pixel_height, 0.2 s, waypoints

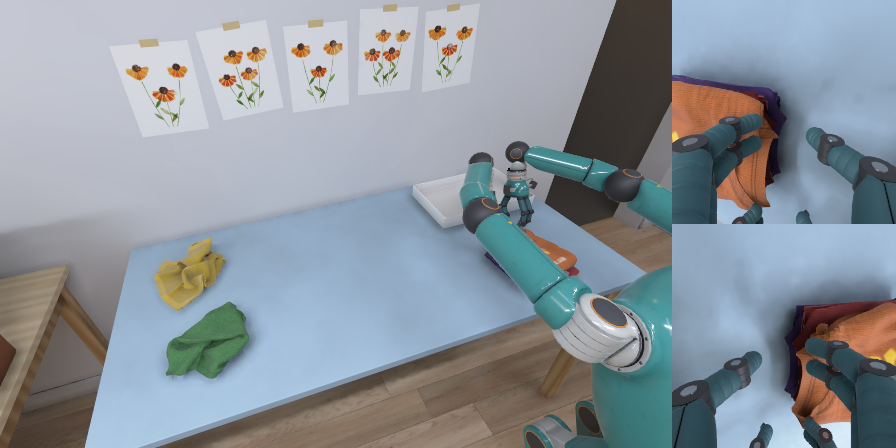R 570 767 980, 4 94 -34, 37 -33 -87, 40, tips 0 -29 146, 12 28 146, -12 28 147. L 461 769 932, 16 94 -30, -37 34 87, 41, tips 0 30 145, 12 -28 147, -12 -28 147. Base. Camera 843, -4 60 80, 100 6 0

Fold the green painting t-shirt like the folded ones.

R511214096502500500501t500500500i500500500m500501500 L482223093501500501501t500500500i500500500m500500500 B500500500
